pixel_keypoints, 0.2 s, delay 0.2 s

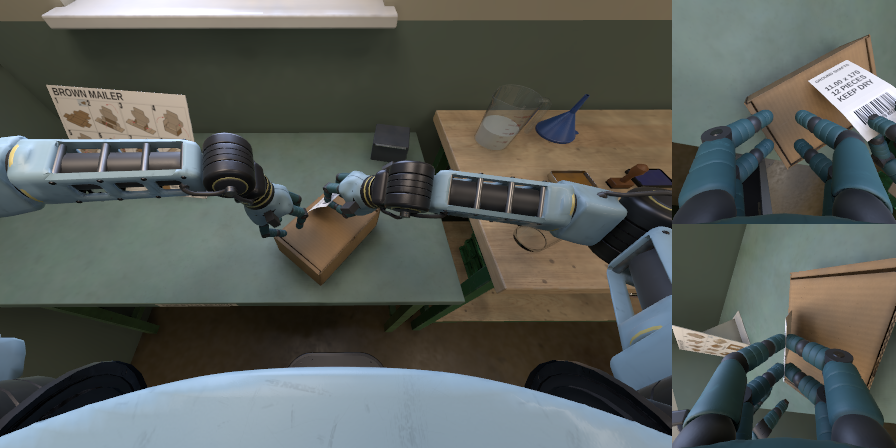R -1 -64 553, -50 -4 86, 57 74 37, 0, tips 19 -4 130, 19 7 130, -19 6 131, -19 -5 131. L -108 -5 539, 18 34 92, 90 -44 -2, 22, tips 18 19 131, 19 -19 131, -19 -19 131, -19 20 131. Base. Head 0 57. Camera 606, 0 -54 -84

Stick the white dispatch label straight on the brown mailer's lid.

R537471531t500510495i500482490m500481489r500516492 L432455514462487511448497510t500501500i500499500m500500500r500500500 E500500
